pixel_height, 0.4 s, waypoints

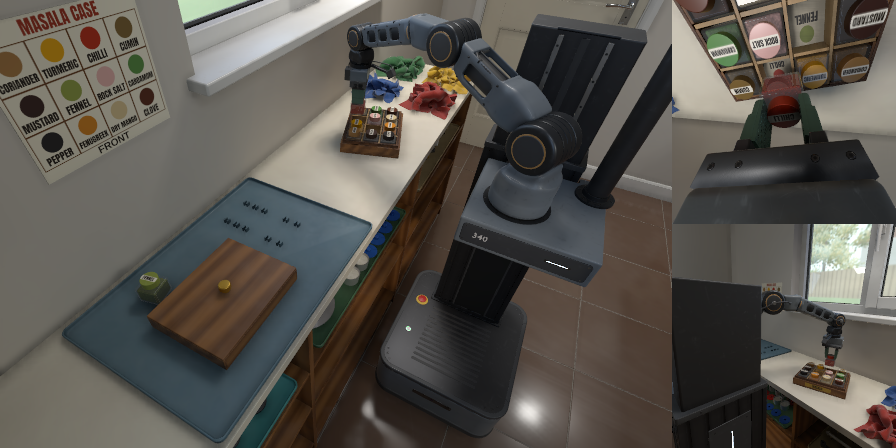R 86 573 1215, 0 100 -1, -17 -1 -98, 35. Base. Camera 703, 1 69 72, 100 -2 0

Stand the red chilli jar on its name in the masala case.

R357096131500500500491 B481500499
